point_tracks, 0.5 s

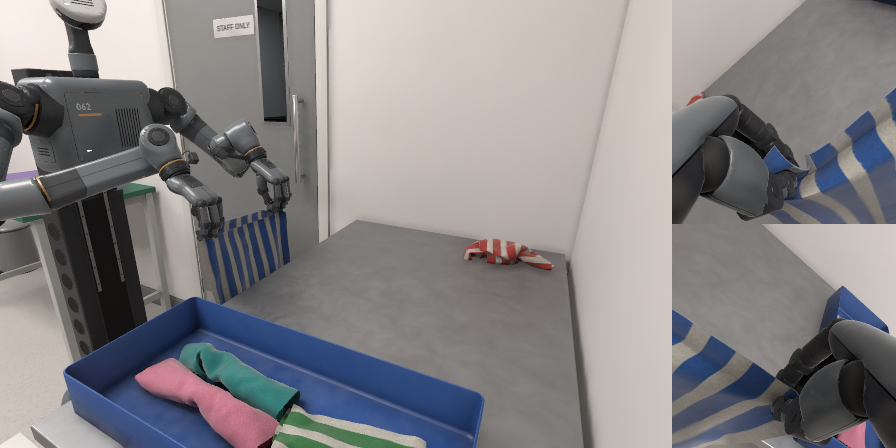R -291 18 841, 1 95 32, 88 14 -45, 0, tips 17 46 120, 24 57 125, 6 55 123, -13 52 121. L -178 -47 1033, 1 95 32, -88 -14 46, 0, tips 18 -47 120, 24 -57 124, 6 -56 124, -13 -53 121. Base. Camera 1260, 0 -95 -32
0: (201.0, 178.9, 0.803)
1: (204.5, 230.1, 0.846)
2: (210.9, 231.4, 0.837)
3: (0.017, 0.046, 0.120)
4: (0.024, 0.057, 0.125)
5: (0.006, 0.055, 0.123)
6: (-0.013, 0.052, 0.121)
10: (268.6, 163.5, 0.994)
11: (268.7, 205.9, 1.037)
12: (274.4, 206.7, 1.028)
13: (0.018, -0.047, 0.120)
14: (0.024, -0.057, 0.124)
15: (0.006, -0.056, 0.124)
16: (-0.013, -0.053, 0.121)
base: (0.000, 0.000, 0.000)

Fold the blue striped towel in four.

0: (216.6, 211.2, 0.808)
1: (215.3, 258.7, 0.857)
2: (221.7, 261.1, 0.848)
3: (0.020, 0.059, 0.115)
4: (0.023, 0.044, 0.119)
5: (0.006, 0.052, 0.122)
6: (-0.013, 0.051, 0.121)
10: (280.9, 189.5, 1.000)
11: (276.8, 229.3, 1.048)
12: (282.5, 231.1, 1.039)
13: (0.020, -0.059, 0.115)
14: (0.024, -0.045, 0.119)
15: (0.006, -0.052, 0.121)
16: (-0.013, -0.054, 0.121)
